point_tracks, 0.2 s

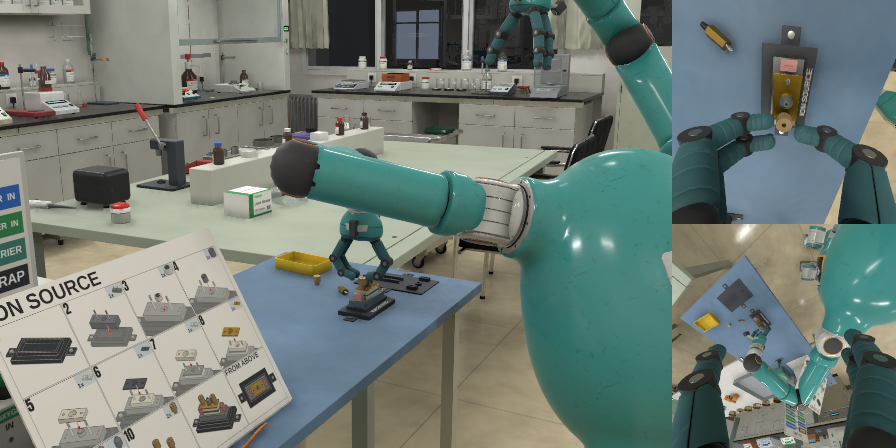R 342 -314 1484, -22 97 12, 48 22 -85, 126, tips 0 -75 146, 12 74 147, -12 74 147. L 52 114 1585, 1 97 24, 88 10 -45, 18, tips 0 18 129, 12 -18 131, -12 -16 130. Base. Camera 567, -1 -97 -24
0: (530.7, -5.3, 1.469)
1: (489.9, 56.5, 1.546)
2: (541.9, 59.5, 1.422)
3: (0.000, -0.075, 0.146)
4: (0.012, 0.074, 0.147)
5: (-0.012, 0.074, 0.147)
10: (360.3, 221.7, 1.556)
11: (368.9, 280.2, 1.576)
12: (352.1, 277.7, 1.593)
13: (0.000, 0.018, 0.129)
14: (0.012, -0.018, 0.131)
15: (-0.012, -0.016, 0.130)
base: (0.000, 0.000, 0.000)

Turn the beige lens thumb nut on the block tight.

10: (361.4, 221.7, 1.555)
11: (370.9, 278.9, 1.584)
12: (352.2, 279.1, 1.584)
13: (0.000, 0.019, 0.130)
15: (-0.012, -0.017, 0.130)
